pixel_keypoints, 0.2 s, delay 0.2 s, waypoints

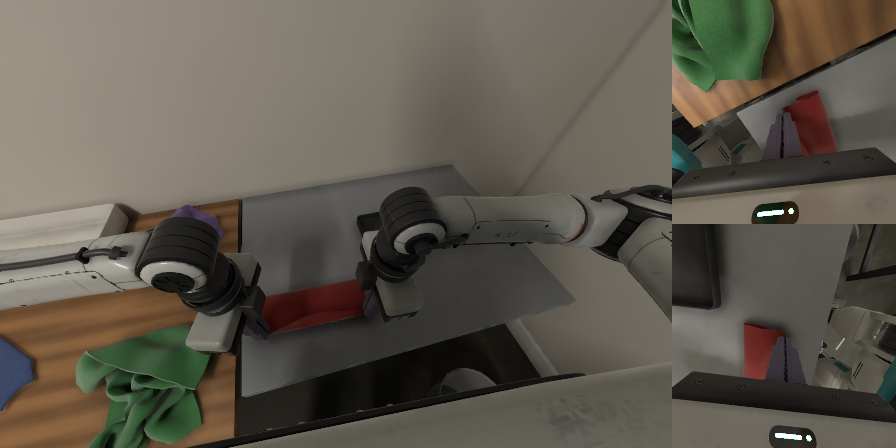R 68 164 471, -7 65 76, 20 75 -63, 2. L -139 198 444, 7 65 76, 6 -76 64, 2. Base. Head -9 50. Camera 1301, 0 -64 -77

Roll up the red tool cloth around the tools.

R544583542529611545535639523 L402622544429642547423675523 B500500500
